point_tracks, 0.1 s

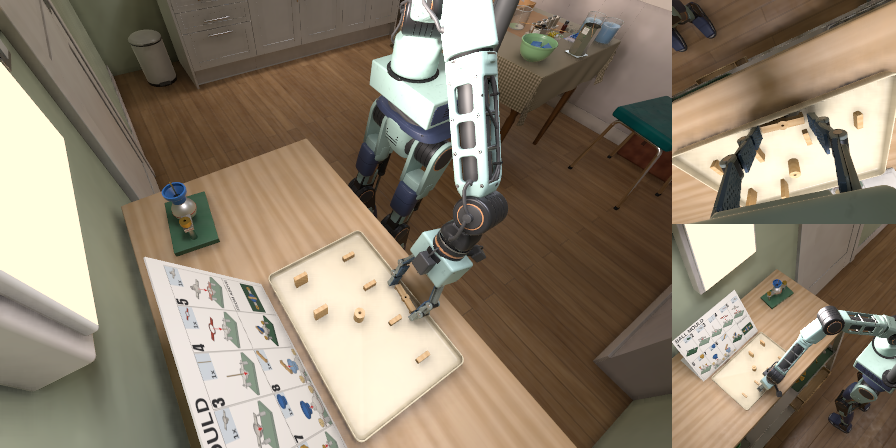R 159 164 713, -29 66 69, 42 74 -53, 80. Base. Camera 695, 3 -59 -80
0: (431.0, 265.2, 0.630)
1: (393.3, 276.8, 0.740)
2: (417.1, 314.6, 0.686)
base: (0.000, 0.000, 0.000)

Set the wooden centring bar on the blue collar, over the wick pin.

0: (431.1, 264.9, 0.629)
1: (397.9, 283.8, 0.728)
2: (412.2, 306.4, 0.696)
